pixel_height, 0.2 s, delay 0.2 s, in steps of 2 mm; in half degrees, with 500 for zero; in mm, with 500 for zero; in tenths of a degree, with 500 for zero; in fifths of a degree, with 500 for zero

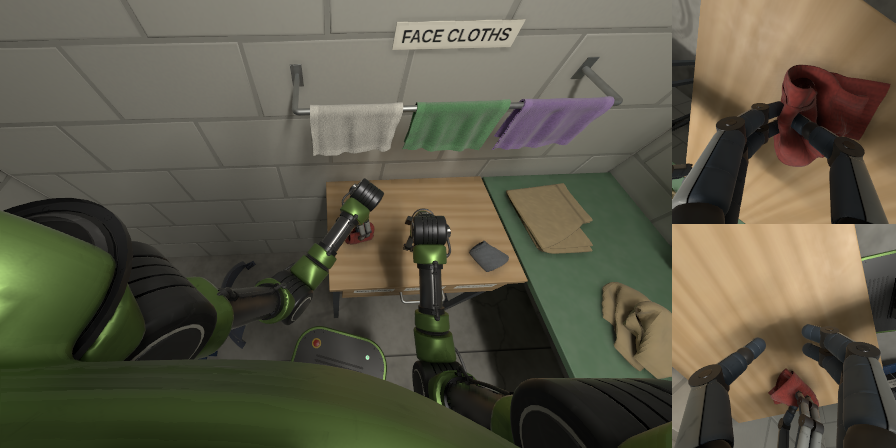R 257 730 362, 3 100 8, -34 9 -94, 40, tips 0 -29 145, 12 28 147, -12 28 147. L 92 778 406, 17 95 -27, -46 31 83, 4, tips 0 14 145, 12 -8 148, -12 -7 148. Base. Head 14 60. Camera 1637, 0 87 50, 100 0 0

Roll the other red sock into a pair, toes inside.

R410238454500500500501t500500500i500501501m500500500 L357229430473482483496t500472485i500524487m500523487 B500500500
